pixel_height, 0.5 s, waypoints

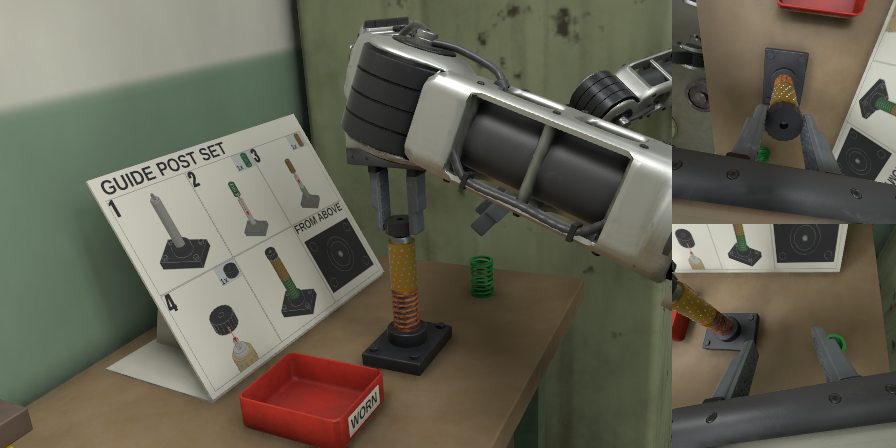R 173 310 915, -68 71 19, 27 0 96, 58. L 53 275 824, 0 100 0, -80 0 59, 36. Camera 454, -3 31 95, 100 9 0

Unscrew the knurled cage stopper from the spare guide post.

R483215144 L399219179500372500464
